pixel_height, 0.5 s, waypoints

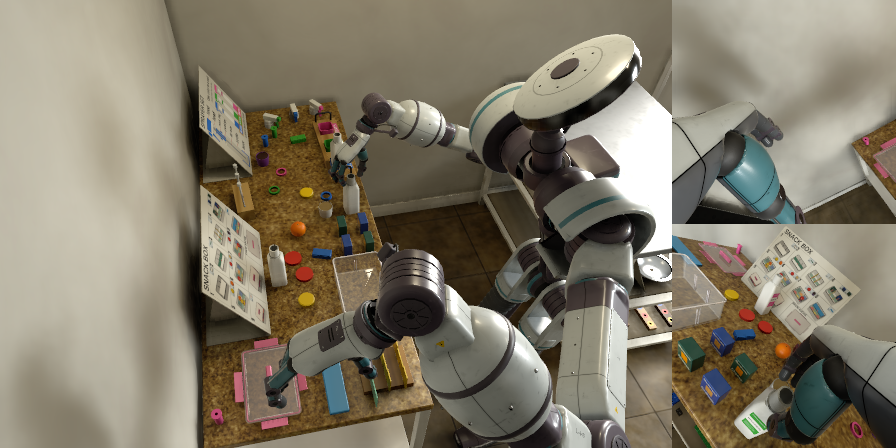R 17 1233 1373, 0 100 0, -85 0 -53, 51, tips 22 22 153, 29 93 155, 5 94 154. L -39 765 386, 0 100 0, 98 0 21, 119, tips 21 14 152, 30 -130 154, 6 -130 154. Base. Camera 1398, -2 73 68, 100 3 0

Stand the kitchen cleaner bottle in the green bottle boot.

R350176161500500500495t500504500i500496500m500497500 L324379633 B500500500
